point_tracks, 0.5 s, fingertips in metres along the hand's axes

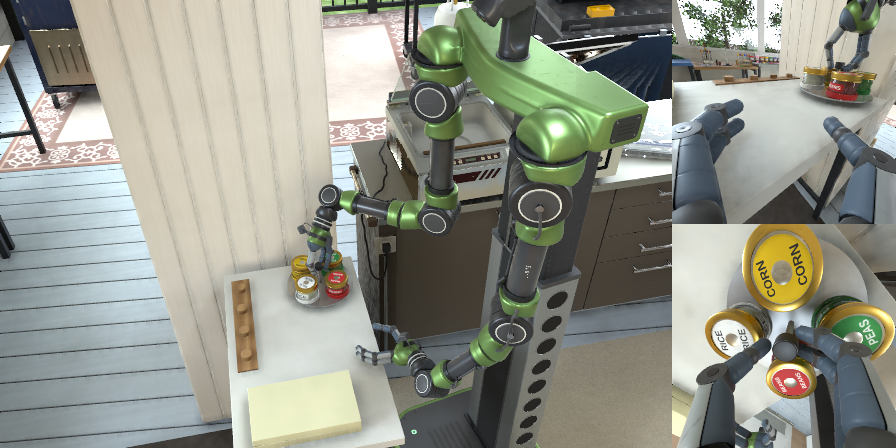R -55 138 2038, -3 84 54, 56 -44 71, 27, tips 0 -23 146, 12 21 147, -12 21 147. L 97 335 1861, -88 -26 40, 47 -56 68, 88, tips 0 54 145, 12 -52 147, -12 -52 146. Base. Camera 2336, -5 -77 -63
0: (318.2, 235.1, 1.973)
1: (313.4, 269.9, 2.021)
2: (321.8, 262.8, 2.054)
3 thumb: (0.000, -0.023, 0.146)
4 index: (0.012, 0.021, 0.147)
5 middle: (-0.012, 0.021, 0.147)
10: (406.3, 351.9, 1.812)
11: (376.3, 325.5, 1.897)
12: (360.0, 351.0, 1.824)
13 thumb: (0.000, 0.054, 0.145)
14 index: (0.012, -0.052, 0.147)
15 middle: (-0.012, -0.052, 0.146)
base: (0.000, 0.000, 0.000)

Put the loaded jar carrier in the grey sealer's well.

0: (318.2, 237.2, 1.976)
1: (314.5, 270.9, 2.029)
2: (320.6, 265.7, 2.053)
3 thumb: (0.000, -0.016, 0.146)
4 index: (0.012, 0.016, 0.147)
5 middle: (-0.012, 0.016, 0.146)
10: (406.4, 351.9, 1.812)
11: (377.3, 324.2, 1.901)
12: (359.1, 352.4, 1.820)
13 thumb: (0.000, 0.060, 0.145)
14 index: (0.012, -0.058, 0.147)
15 middle: (-0.012, -0.058, 0.147)
